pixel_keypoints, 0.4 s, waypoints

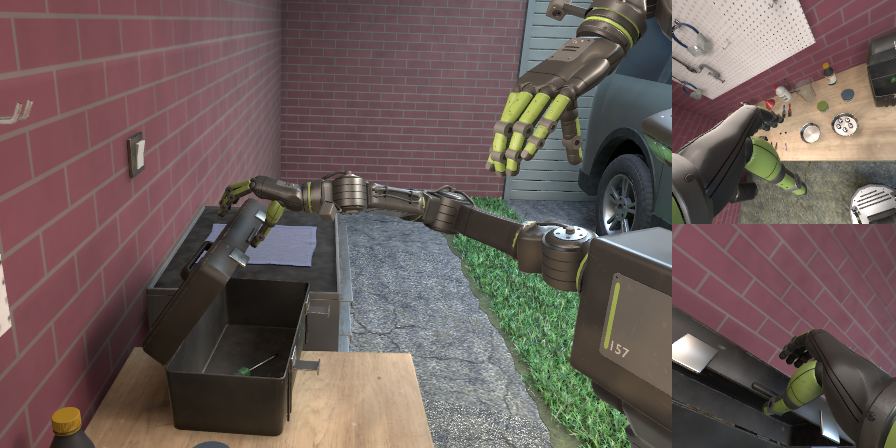R -190 -5 1151, -74 62 26, -67 -72 -20, 68, tips 15 -7 124, 21 77 126, 4 76 126, -12 77 122, -28 76 109. L 231 -75 691, -3 95 32, 90 -11 42, 96, tips 15 12 123, 21 -106 124, 4 -106 125, -13 -107 122, -28 -104 102. Camera 701, 3 -95 -32

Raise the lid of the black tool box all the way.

R440437500409517499382477502t500503501i500488500m500490500r500487500l501490500 L714239500736396500659406500
